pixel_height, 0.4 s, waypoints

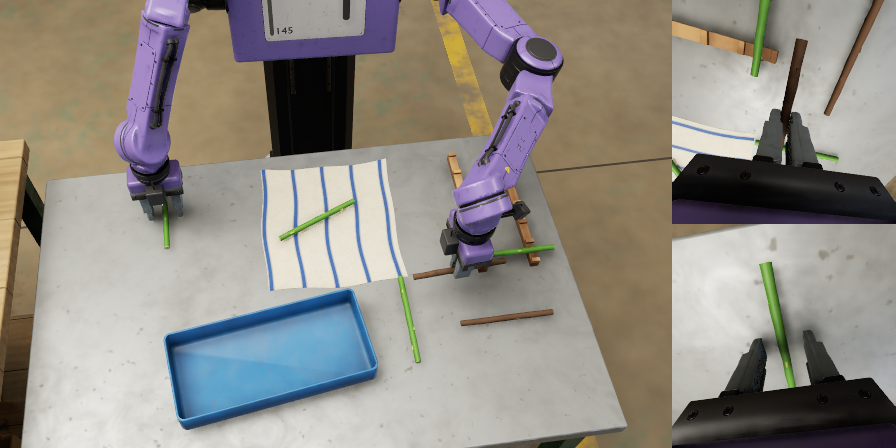R -327 1196 819, 0 100 0, 99 0 17, 46. L 229 1129 653, -1 100 1, 20 1 -98, 11. Base. Camera 1209, 1 84 55, 100 -1 0

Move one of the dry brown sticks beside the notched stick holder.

R164209013 L481290030499500499489 B500500500
